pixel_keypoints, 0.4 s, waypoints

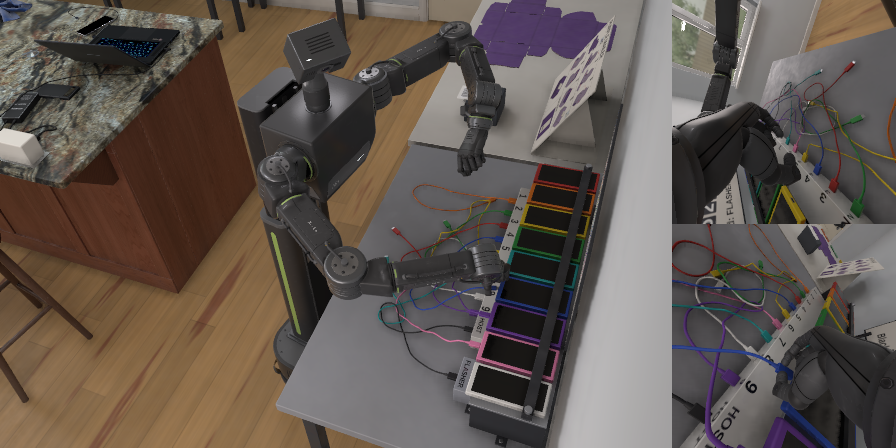R 372 157 1575, 19 78 60, 36 -62 69, 2, tips 13 29 91, 16 49 92, 5 38 52, -9 36 47, -18 35 43. L 366 -137 1727, 35 81 47, 70 -56 44, 15, tips 14 -20 91, 14 -59 92, 6 -37 62, -8 -34 56, -17 -33 50. Base. Camera 1370, -11 -69 -71

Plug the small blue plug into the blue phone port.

R652546493654599501656593498t504524483i506476478m500500500r500499500l500500500 L625362500639417499633425501t500500500i500500500m500500500r500500499l500500499 B500500500
